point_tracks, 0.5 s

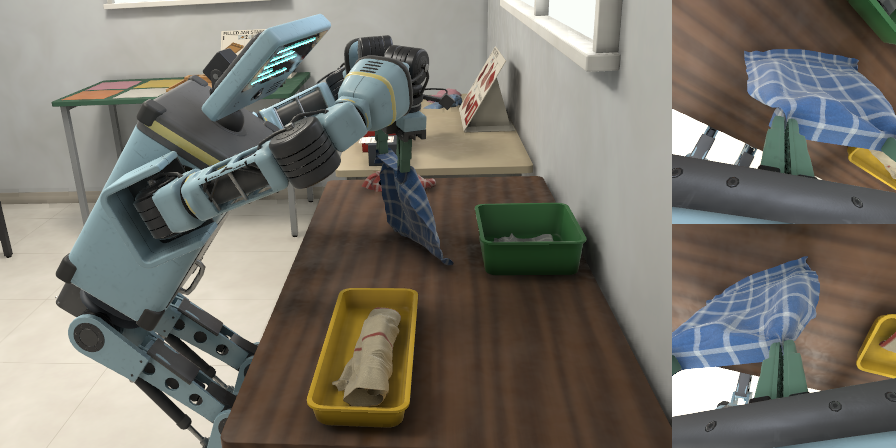R 139 -121 1461, 3 89 46, 29 44 -85, 2. L 104 -170 1591, 9 96 25, 27 22 -94, 2. Base. Camera 645, -6 -93 -35
0: (403.9, 108.1, 1.405)
1: (400.7, 162.2, 1.471)
2: (404.8, 166.2, 1.451)
10: (377.5, 92.7, 1.561)
11: (383.0, 147.5, 1.581)
12: (379.7, 146.3, 1.602)
base: (0.000, 0.000, 0.000)

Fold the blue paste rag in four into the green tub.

0: (384.6, 75.9, 1.395)
1: (385.1, 131.2, 1.463)
2: (386.4, 135.3, 1.443)
10: (377.8, 62.8, 1.559)
11: (380.7, 118.3, 1.577)
12: (379.7, 117.3, 1.599)
